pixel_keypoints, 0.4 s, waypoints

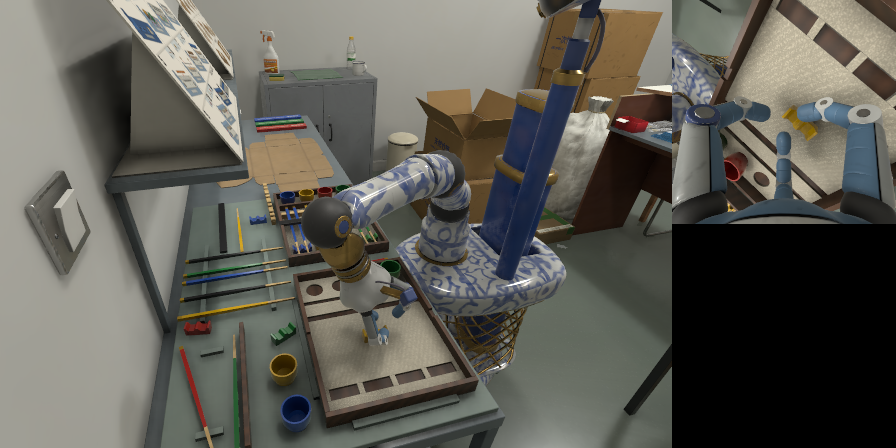R 91 180 667, 41 72 55, -85 52 -5, 33, tips 0 -25 132, 21 12 133, -21 12 132. Base. Camera 569, 0 -84 -54

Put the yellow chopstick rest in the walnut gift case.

R531576491555628514536664473t500500500i500500500m499500500 B500499500
